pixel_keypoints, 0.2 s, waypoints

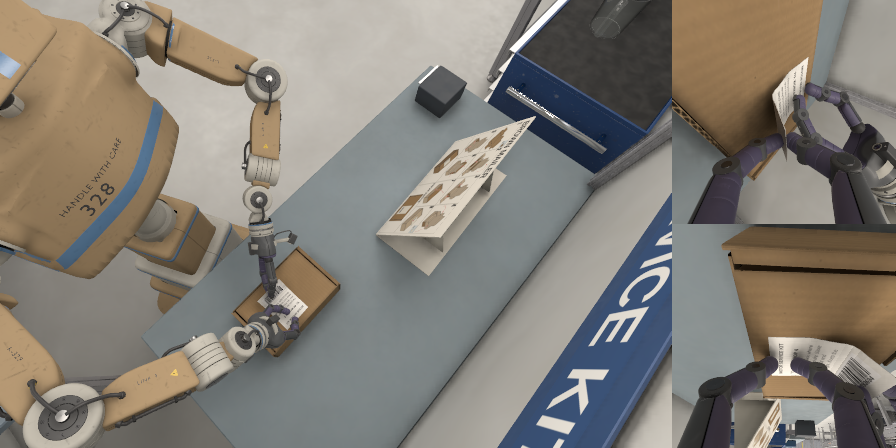R -115 232 936, 35 -4 93, -74 -63 25, 12, tips 0 -14 145, 0 14 146. L -167 170 942, 10 98 17, 45 11 -89, 0, tips 0 9 145, 0 -7 146. Base. Camera 1049, -1 -36 -93

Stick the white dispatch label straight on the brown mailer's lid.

R428658506458645505447629507t500497502i500500500 L427530500437602489431595510t500510500i500485500 B500500500
